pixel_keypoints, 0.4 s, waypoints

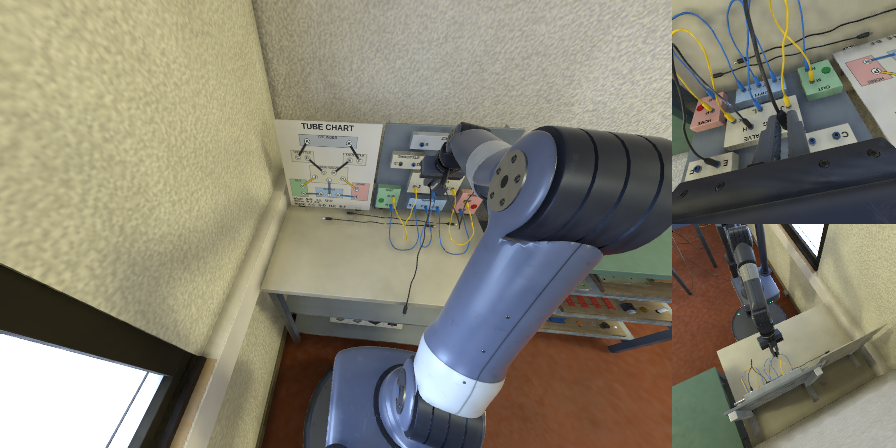R 295 -133 705, 4 20 98, -100 -7 6, 11. Camera 1486, 0 -66 -75

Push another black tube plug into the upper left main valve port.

R624427627610448607604448606
